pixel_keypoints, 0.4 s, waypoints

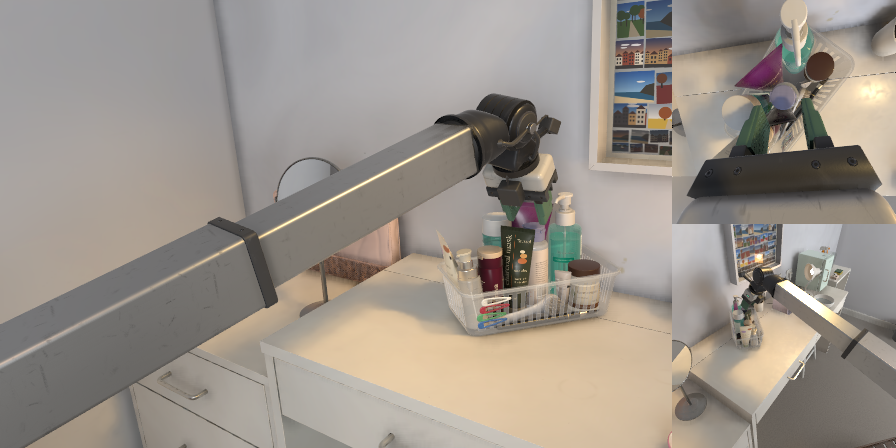R 312 -23 1011, 38 67 63, 79 12 -60, 41. Camera 509, -10 -95 -31

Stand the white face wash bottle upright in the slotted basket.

R663328441649417459712423432
